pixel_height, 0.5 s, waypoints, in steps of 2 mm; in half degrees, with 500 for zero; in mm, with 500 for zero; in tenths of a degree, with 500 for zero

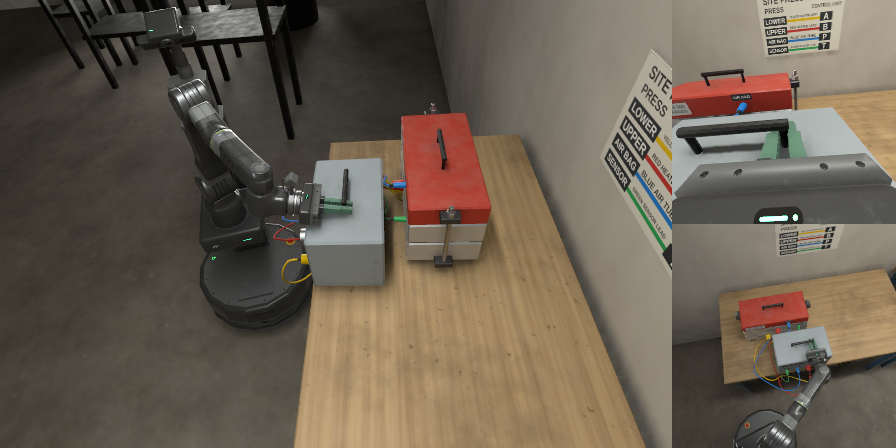R -45 733 730, 98 17 -6, -6 0 -100, 10. Base. Camera 1800, -8 73 68, 99 10 0

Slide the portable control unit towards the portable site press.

R346207533499500497520 B500500501
